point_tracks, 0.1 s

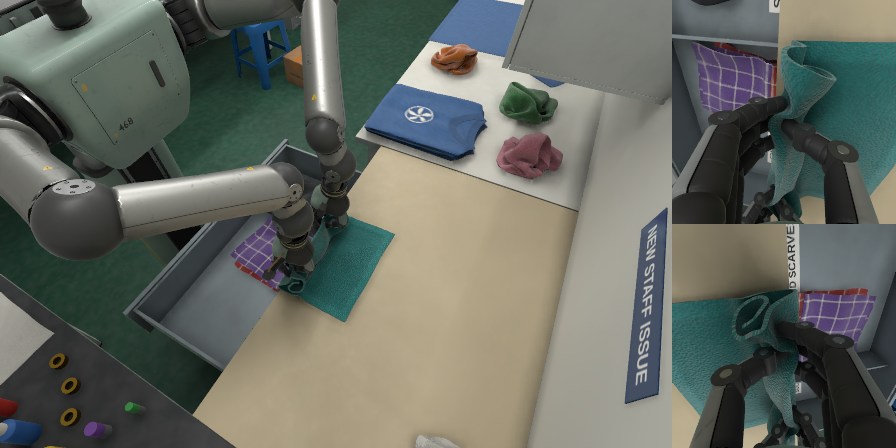R -99 102 865, -8 49 87, -87 -47 18, 3, tips 0 -5 142, 23 2 144, 0 15 148, -23 6 145. L -25 -2 939, -12 52 84, 86 48 -17, 3, tips 0 6 142, 23 -6 144, 0 -15 147, -23 -9 145. Base. Camera 1592, -4 -59 -81
0: (293.1, 243.0, 0.761)
1: (298.0, 267.4, 0.863)
2: (290.1, 262.9, 0.867)
3: (0.000, -0.005, 0.142)
4: (0.023, 0.002, 0.144)
5: (0.000, 0.015, 0.148)
6: (-0.023, 0.006, 0.145)
10: (330.8, 195.4, 0.837)
11: (329.4, 224.4, 0.937)
12: (321.8, 220.2, 0.941)
13: (0.000, 0.006, 0.142)
14: (0.023, -0.006, 0.144)
15: (0.000, -0.015, 0.147)
16: (-0.023, -0.009, 0.145)
base: (0.000, 0.000, 0.000)

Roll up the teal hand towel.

0: (294.0, 243.8, 0.759)
1: (296.9, 267.6, 0.861)
2: (289.9, 263.5, 0.864)
3: (0.000, 0.011, 0.133)
4: (0.023, -0.003, 0.142)
5: (0.000, -0.004, 0.141)
6: (-0.023, -0.003, 0.141)
10: (332.3, 195.0, 0.837)
11: (329.5, 223.4, 0.937)
12: (322.9, 219.8, 0.940)
13: (0.000, -0.009, 0.133)
14: (0.023, 0.001, 0.141)
15: (0.000, 0.001, 0.141)
16: (-0.023, 0.001, 0.141)
